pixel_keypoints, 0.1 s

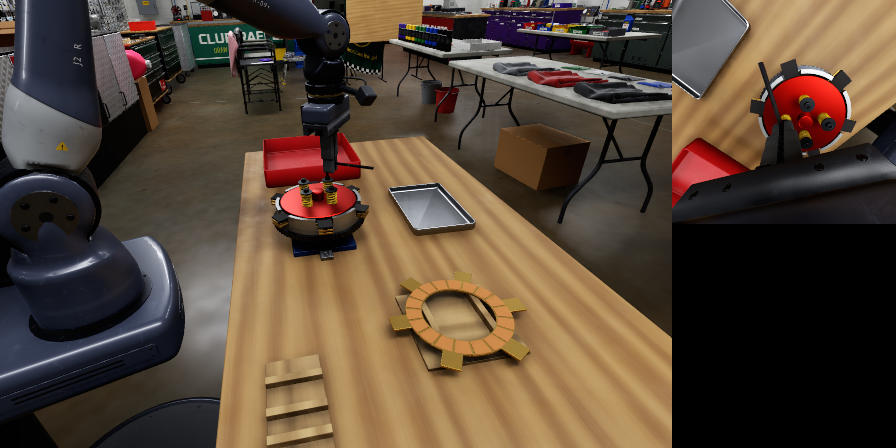R -11 -112 720, 5 86 52, -36 50 -79, 4. Base. Camera 1228, -4 -86 -51

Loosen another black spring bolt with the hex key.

R490316502495409498491414504 B500500500
